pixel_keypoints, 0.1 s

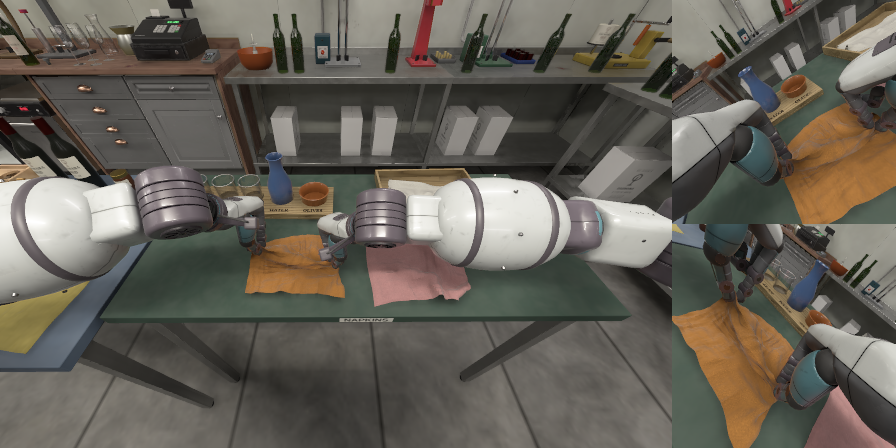R -7 83 606, -3 71 70, -45 -64 63, 0, tips 23 41 153, 26 60 154, 8 55 83. L -183 44 571, 5 70 71, -7 72 -70, 0, tips 22 -41 153, 27 -59 154, 9 -56 78. Base. Head 0 46. Camera 1333, 0 -70 -72

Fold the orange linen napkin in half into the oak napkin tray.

R498491484498547487494538487t500514497i502490496m500500497 L406470501t501487496i501511496m500500500 B500500500
